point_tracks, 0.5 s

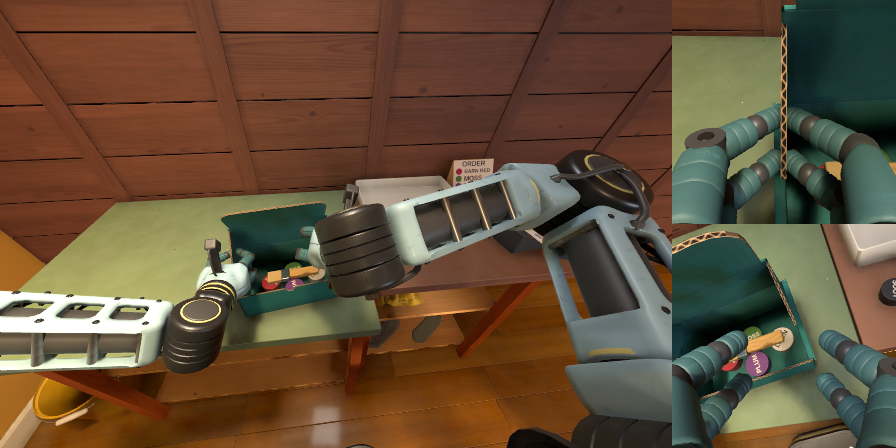R -10 47 418, -14 11 98, 97 20 11, 50, tips 19 -33 131, 19 33 131, -19 33 131, -19 -33 131. L -219 81 497, -18 -27 95, 98 -9 16, 0, tips 19 6 130, 19 -7 130, -19 -7 130, -19 6 130. Base. Head -13 40. Camera 509, 0 -76 -65
0: (340.0, 248.0, 0.299)
1: (311.4, 244.4, 0.414)
2: (347.9, 251.5, 0.421)
3: (0.019, -0.033, 0.131)
4: (0.019, 0.033, 0.131)
5: (-0.019, 0.033, 0.131)
6: (-0.019, -0.033, 0.131)
10: (219.7, 289.1, 0.384)
11: (241.1, 259.1, 0.499)
12: (231.6, 260.1, 0.496)
13: (0.019, 0.006, 0.130)
14: (0.019, -0.007, 0.130)
15: (-0.019, -0.007, 0.130)
16: (-0.019, 0.006, 0.130)
base: (0.000, 0.000, 0.000)
head: (-0.224, 0.699)

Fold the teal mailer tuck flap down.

0: (319.9, 205.9, 0.267)
1: (299.6, 222.8, 0.382)
2: (334.9, 243.1, 0.378)
5: (-0.019, 0.034, 0.131)
10: (219.8, 289.1, 0.384)
11: (241.1, 259.1, 0.500)
12: (231.7, 260.2, 0.496)
13: (0.019, -0.019, 0.115)
14: (0.019, 0.029, 0.102)
15: (-0.019, 0.026, 0.107)
16: (-0.019, -0.025, 0.108)
